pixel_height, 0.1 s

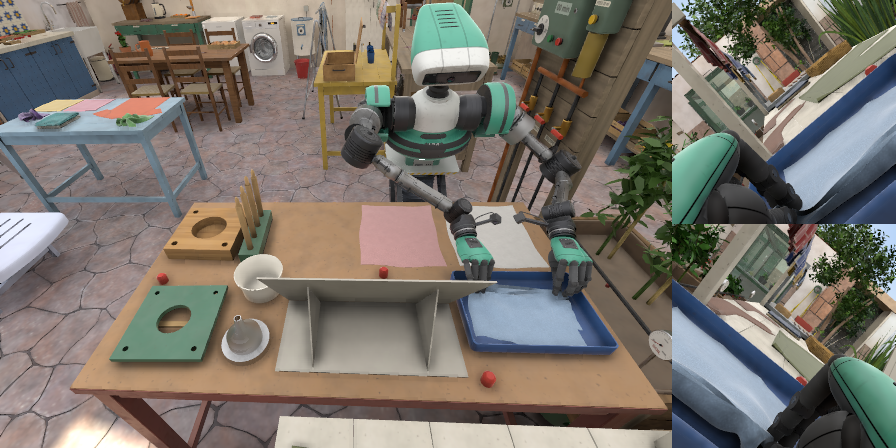R 354 663 528, 3 84 -54, 7 -54 -84, 0, tips 15 33 124, 19 46 124, 5 45 124, -12 47 121, -27 80 109. L 544 663 519, -11 84 -53, 20 54 82, 0, tips 11 -43 124, 21 -52 126, 4 -63 124, -12 -51 122, -28 -54 109. Base. Camera 696, -2 63 77, 100 3 0

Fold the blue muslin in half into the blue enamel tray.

R480288032500500500500t501511496i501496498m500501499r499502500l500498500 L557289033t505487495i499510496m500500500r500498500l500498500 B500500500
